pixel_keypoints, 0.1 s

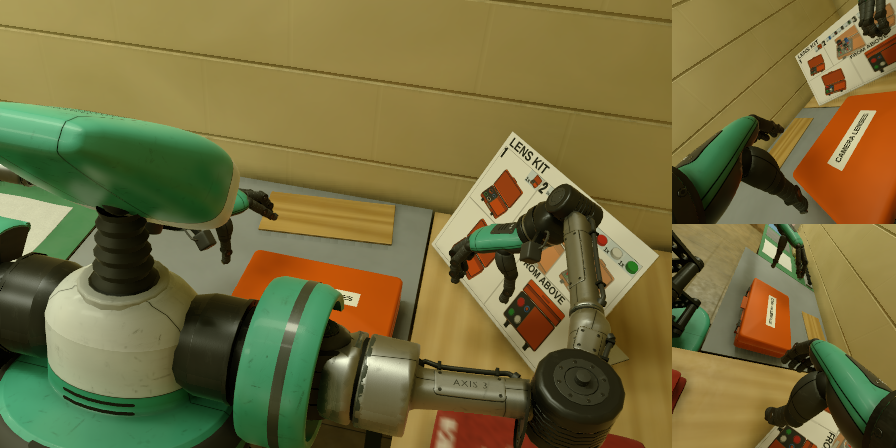R 240 102 1141, -5 80 60, -82 -38 44, 70, tips 14 4 124, 21 89 125, 4 89 125, -13 90 121, -28 91 108. L -157 21 1236, 25 56 79, -67 69 -28, 96, tips 15 12 123, 21 -104 125, 4 -106 126, -13 -107 122, -28 -105 102. Base. Camera 950, 5 -79 -60

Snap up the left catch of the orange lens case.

R655505500668608499617572501t500500500i500500500m500500500r500500500l501500500 L386426510384523504430461511t500500501i500498499r500500499l500501501 B500500500
